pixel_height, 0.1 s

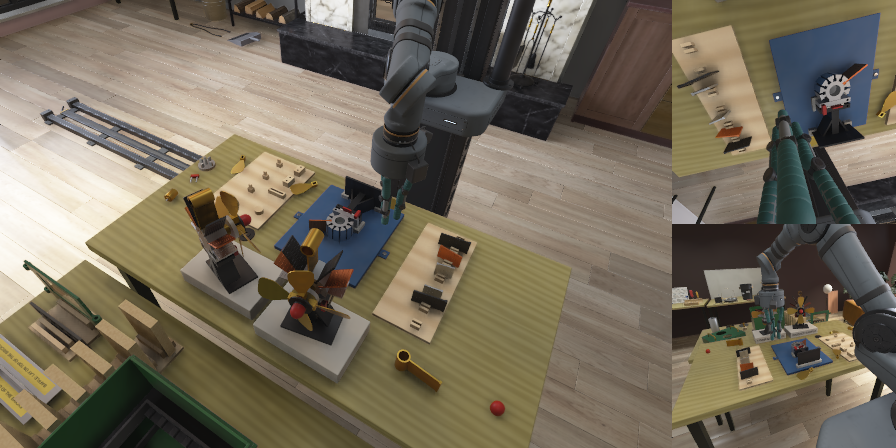R 123 615 613, 1 100 0, -100 1 2, 20. Base. Camera 745, 1 73 69, 100 -1 0

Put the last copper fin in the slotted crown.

R411218129500467500500 B500500500
